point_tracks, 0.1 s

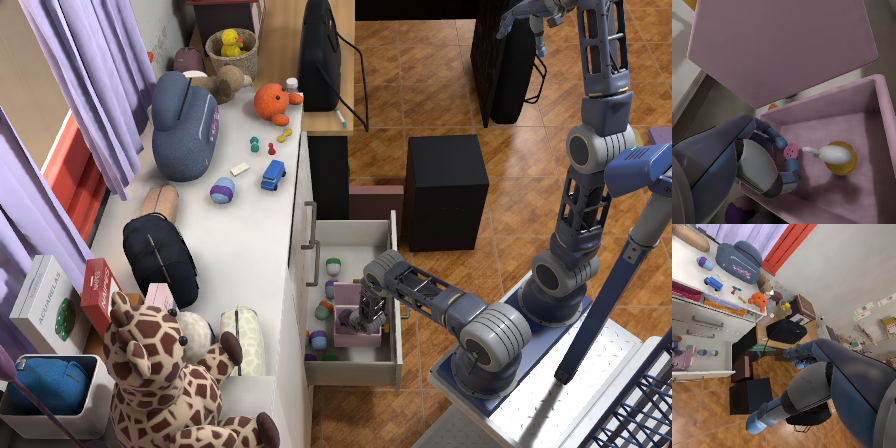R 387 -379 1265, 4 64 77, -69 -54 48, 81, tips 13 -10 103, 18 89 104, 3 90 105, -11 90 102. L 50 352 2077, 3 64 77, 68 55 -48, 11, tips 14 -23 91, 15 -54 93, 5 -38 53, -8 -37 47. Camera 1885, -3 -63 -77
0: (532.6, -12.0, 1.173)
1: (540.7, 51.5, 1.241)
2: (500.5, 32.2, 1.289)
3: (0.013, -0.010, 0.103)
4: (0.018, 0.089, 0.104)
5: (0.003, 0.090, 0.105)
6: (-0.011, 0.090, 0.102)
10: (349.0, 307.0, 1.985)
11: (352.6, 328.4, 2.070)
12: (346.4, 322.7, 2.085)
13: (0.014, -0.023, 0.091)
14: (0.015, -0.054, 0.093)
15: (0.005, -0.038, 0.053)
16: (-0.008, -0.037, 0.047)

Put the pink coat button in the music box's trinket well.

0: (532.7, -12.0, 1.173)
1: (540.7, 51.5, 1.241)
2: (500.5, 32.2, 1.289)
10: (349.0, 308.7, 1.993)
11: (351.5, 328.9, 2.081)
12: (347.5, 325.2, 2.091)
13: (0.014, -0.034, 0.086)
14: (0.018, -0.040, 0.084)
16: (-0.008, -0.037, 0.046)
